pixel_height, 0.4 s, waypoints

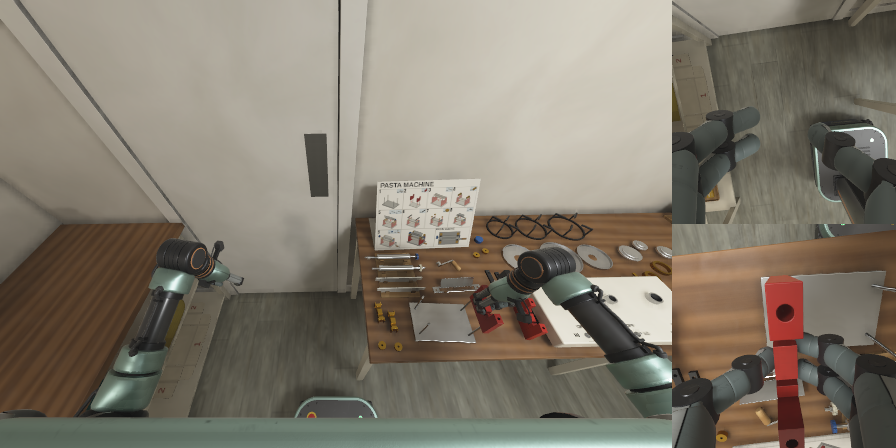R 436 658 252, -3 100 0, -100 -3 3, 9, tips 0 -12 144, 12 14 146, -12 14 146. L -330 646 328, 0 97 24, 99 4 -16, 36, tips 0 27 146, 12 -26 147, -12 -26 147. Base. Head 0 49. Camera 844, 0 76 65, 100 0 0

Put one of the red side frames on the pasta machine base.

R488302178500501503491t500531481i500472485m500473486 L228280197500500500501t500500500i500499500m500499500 B500500500 E500500
